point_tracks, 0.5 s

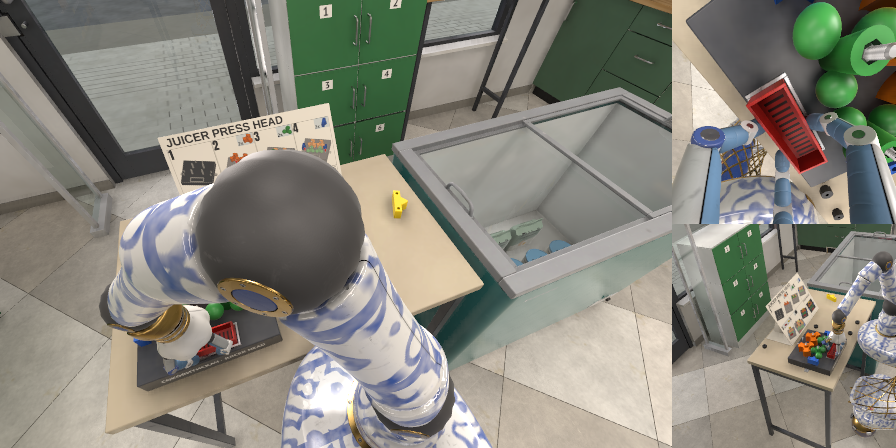R -254 240 606, 2 56 83, 62 -66 43, 46, tips 0 -30 145, 32 18 147, -24 12 145. Base. Head -21 51. Camera 692, 0 -63 -78
0: (178.9, 328.2, 0.507)
1: (191.9, 359.4, 0.592)
2: (218.9, 331.4, 0.621)
3: (0.000, -0.030, 0.145)
4: (0.032, 0.018, 0.147)
5: (-0.024, 0.012, 0.145)
base: (0.000, 0.000, 0.000)
head: (-0.359, 0.890)

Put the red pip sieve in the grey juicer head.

0: (180.8, 327.6, 0.507)
1: (196.9, 355.3, 0.596)
2: (217.3, 334.1, 0.618)
3: (0.000, -0.026, 0.144)
4: (0.021, 0.010, 0.143)
5: (-0.018, 0.013, 0.143)
